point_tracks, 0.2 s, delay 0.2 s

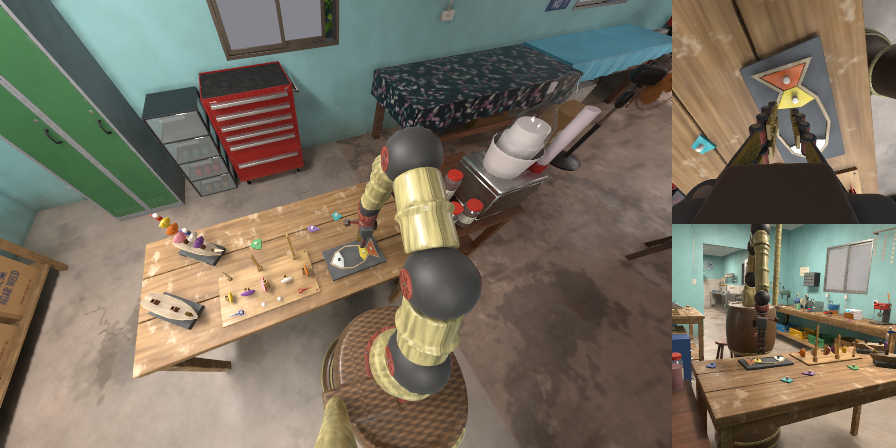R 124 86 1066, -1 55 83, 5 83 -55, 21. Base. Camera 1026, 0 -56 -83
0: (363.9, 227.6, 0.965)
1: (360.6, 237.3, 1.077)
2: (361.5, 244.8, 1.054)
base: (0.000, 0.000, 0.000)

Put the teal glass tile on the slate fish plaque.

0: (352.0, 210.4, 1.017)
1: (346.4, 220.3, 1.132)
2: (354.4, 229.8, 1.101)
